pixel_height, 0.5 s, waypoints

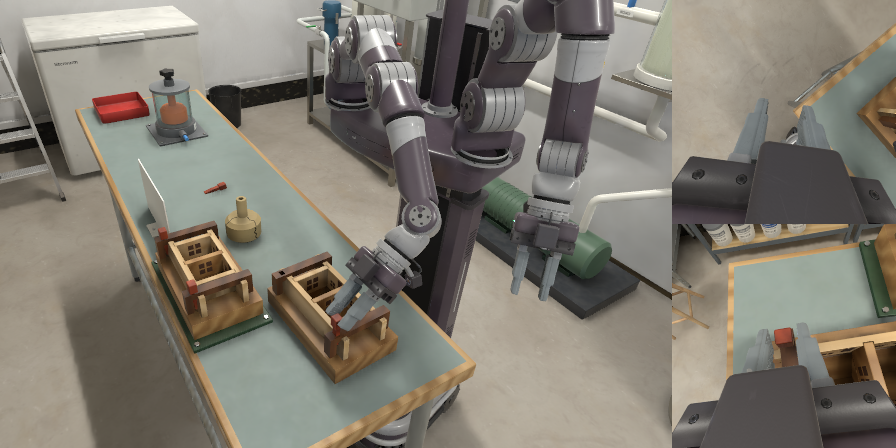R 31 646 626, -61 67 -41, -57 -1 82, 28. L 345 564 620, -15 89 -44, -95 0 32, 34. Base. Camera 782, 2 58 81, 100 -3 0

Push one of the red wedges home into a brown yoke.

R339310149501490495500 L528288218500500500500 B500500500
